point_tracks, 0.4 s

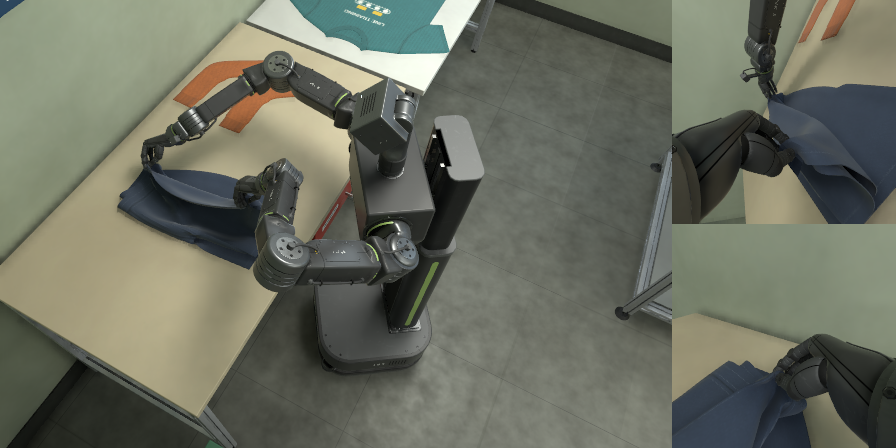R -562 -176 1551, -32 87 38, -92 -37 8, 0, tips 14 42 101, 20 50 106, 4 46 106, -11 40 103, -24 41 92. L -242 -60 1406, -28 67 69, 78 57 -24, 0, tips 18 -41 101, 20 -52 107, 4 -41 103, -10 -41 103, -24 -43 92. Base. Camera 2158, 5 -52 -86
0: (156.9, 127.4, 1.506)
1: (152.4, 165.9, 1.551)
2: (146.5, 163.5, 1.552)
3: (0.014, 0.042, 0.101)
4: (0.020, 0.050, 0.106)
5: (0.004, 0.046, 0.106)
6: (-0.011, 0.040, 0.103)
7: (-0.024, 0.041, 0.092)
10: (254.2, 168.7, 1.323)
11: (249.4, 203.2, 1.404)
12: (244.0, 199.1, 1.409)
13: (0.018, -0.041, 0.101)
14: (0.020, -0.052, 0.107)
15: (0.004, -0.041, 0.103)
16: (-0.010, -0.041, 0.103)
17: (-0.024, -0.043, 0.092)
base: (0.000, 0.000, 0.000)

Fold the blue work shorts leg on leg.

0: (159.8, 127.5, 1.521)
1: (153.1, 166.1, 1.556)
2: (147.3, 163.6, 1.558)
3: (0.017, 0.062, 0.088)
4: (0.017, 0.029, 0.097)
5: (0.004, 0.036, 0.100)
6: (-0.011, 0.040, 0.102)
7: (-0.024, 0.042, 0.092)
10: (267.0, 163.3, 1.368)
11: (257.1, 198.5, 1.438)
12: (252.2, 194.1, 1.444)
13: (0.017, -0.061, 0.088)
14: (0.016, -0.028, 0.096)
15: (0.004, -0.037, 0.101)
17: (-0.023, -0.043, 0.092)
